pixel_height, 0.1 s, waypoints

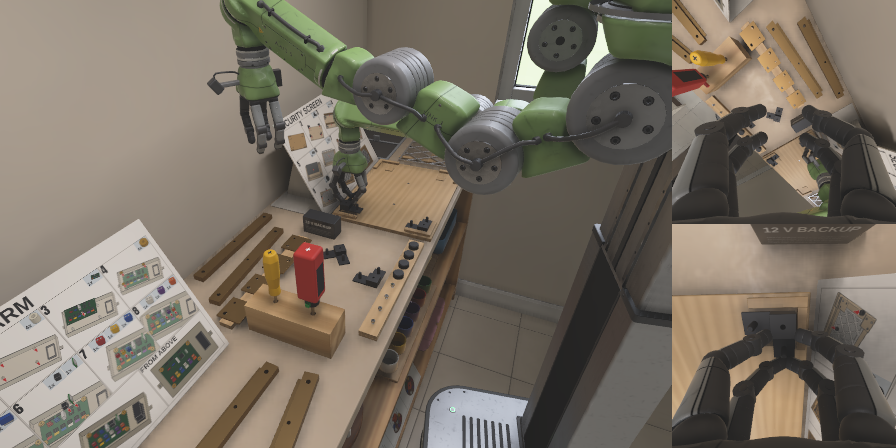R 25 629 1065, 1 100 0, -90 1 43, 22, tips 18 -19 146, 18 19 146, -18 7 146, -18 -3 146. L -156 339 810, 0 100 0, -46 0 89, 39, tips 18 27 147, 18 -27 147, -18 -27 147, -18 27 147. Base. Camera 676, -2 56 83, 100 3 0

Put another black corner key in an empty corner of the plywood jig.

R349197041499500501485t500519492i500476490m500475486r500525485 L263139337501500500501i500500500m500500500r500500500 B500499500
